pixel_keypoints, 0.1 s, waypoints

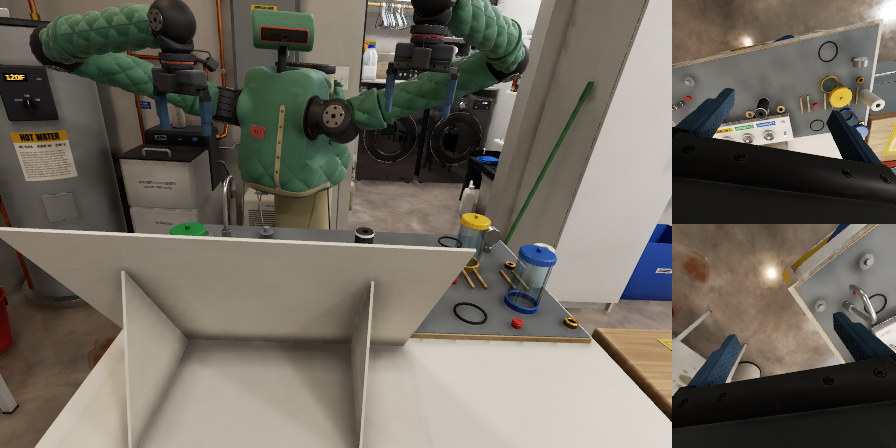R -342 -220 804, -6 90 43, 92 22 -32, 110. L 169 -241 742, -6 90 43, 92 22 -32, 110. Base. Camera 1314, 6 -90 -43

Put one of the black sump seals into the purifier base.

R342270499327350499371361499 L589233497610334497549324497 B552502521
